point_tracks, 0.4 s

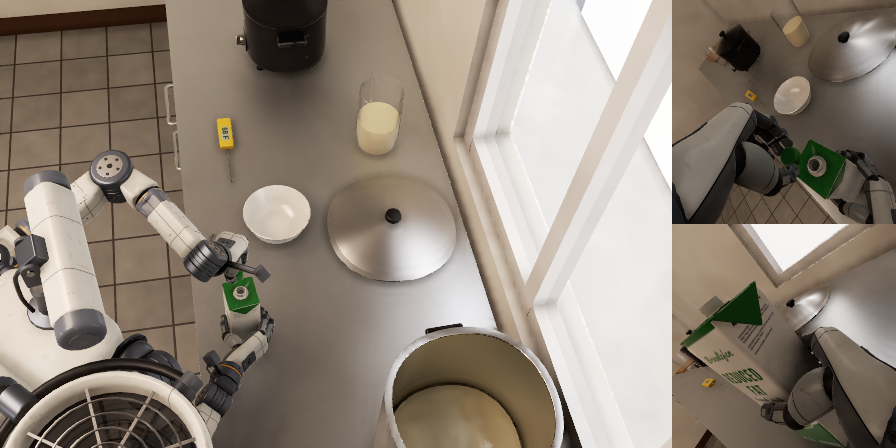R -211 206 1863, -29 -63 72, 95 -25 17, 61, tips 18 10 125, 20 86 125, 3 86 126, -13 86 122, -28 85 109. L -206 99 1714, -6 57 82, -25 79 -56, 20, tips 15 -29 124, 21 -65 125, 4 -62 124, -12 -58 122, -28 -60 109. Camera 1764, 4 -57 -82
0: (252.7, 354.6, 1.776)
1: (223.1, 319.9, 1.856)
2: (258.4, 310.0, 1.870)
3: (0.018, 0.010, 0.125)
4: (0.020, 0.086, 0.125)
5: (0.003, 0.086, 0.126)
6: (-0.013, 0.086, 0.122)
7: (-0.028, 0.085, 0.109)
10: (232.5, 238.6, 1.615)
11: (231.9, 278.7, 1.703)
12: (238.0, 263.0, 1.725)
13: (0.015, -0.029, 0.124)
14: (0.021, -0.065, 0.125)
15: (0.004, -0.062, 0.124)
16: (-0.012, -0.058, 0.122)
17: (-0.028, -0.060, 0.109)

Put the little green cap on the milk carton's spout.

0: (252.4, 355.1, 1.777)
1: (226.1, 319.6, 1.858)
2: (254.8, 311.5, 1.869)
3: (0.020, 0.057, 0.111)
4: (0.020, 0.057, 0.121)
5: (0.004, 0.070, 0.123)
6: (-0.013, 0.083, 0.122)
7: (-0.028, 0.084, 0.110)
10: (236.3, 251.9, 1.635)
11: (236.7, 288.0, 1.726)
12: (240.5, 278.1, 1.740)
13: (0.017, -0.044, 0.120)
14: (0.021, -0.055, 0.123)
15: (0.005, -0.058, 0.122)
16: (-0.012, -0.059, 0.122)
